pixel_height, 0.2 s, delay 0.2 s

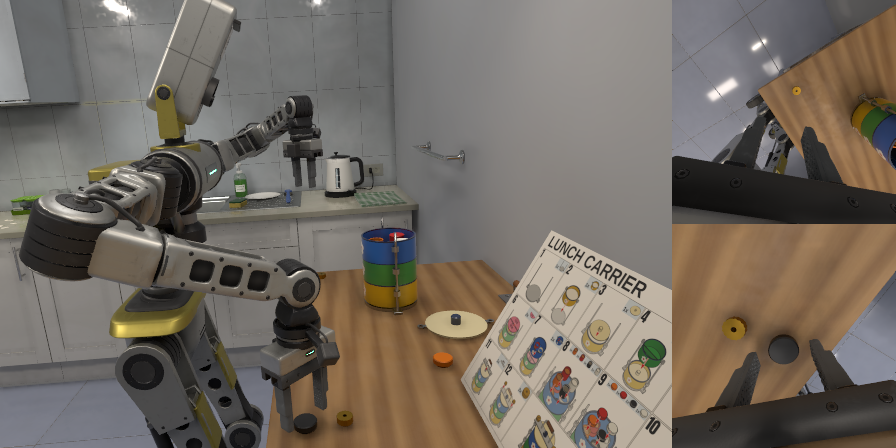R -75 449 642, 0 100 0, -69 0 -73, 59. L -99 202 1339, 1 100 0, 76 0 -65, 43. Base. Camera 481, -1 24 97, 100 6 0

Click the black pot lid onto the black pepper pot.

R304417020500500500488 L304182279 B500500500
